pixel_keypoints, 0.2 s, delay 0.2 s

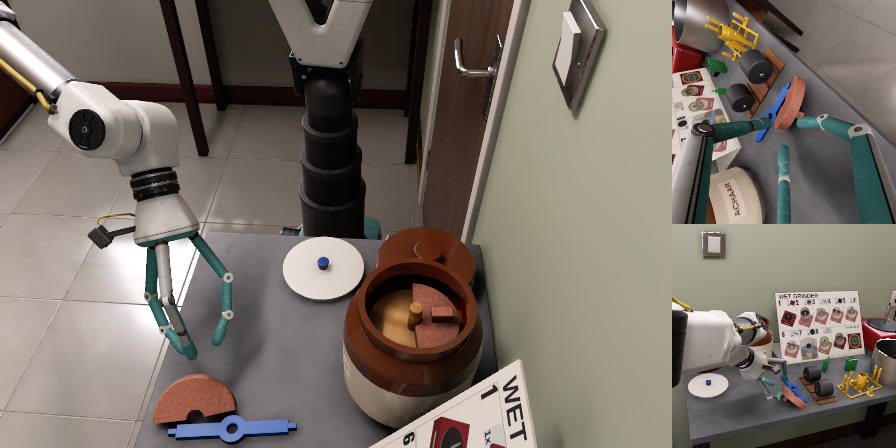R -188 162 722, 23 97 7, 0 -7 100, 40, tips 0 -27 200, 23 13 199, -23 13 200. Camera 703, -2 -70 -72

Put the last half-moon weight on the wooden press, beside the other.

R333570544346701516354693519t500500500i500500500m500500500
